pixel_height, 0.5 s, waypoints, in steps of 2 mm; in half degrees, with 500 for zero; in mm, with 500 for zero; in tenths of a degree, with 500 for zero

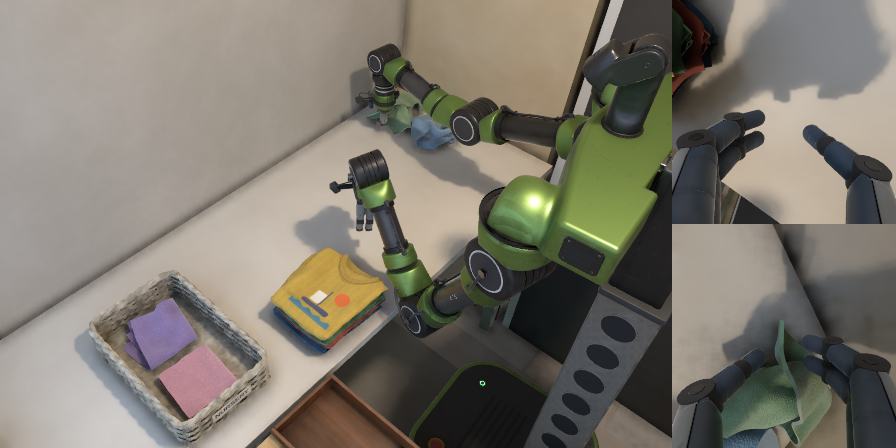R 140 1188 1652, -10 84 53, -24 -54 81, 35, tips 0 -26 146, 12 26 147, -12 26 147. L 79 1143 1134, 0 100 0, -3 0 100, 37, tips 0 27 146, 12 -27 147, -12 -27 147. Base. Camera 2050, 1 72 70, 100 -1 0

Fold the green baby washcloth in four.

R375113424498501500501t500500500i500500500m500500500 L362217454500500500501t500500500i500500500m500500500 B500500500
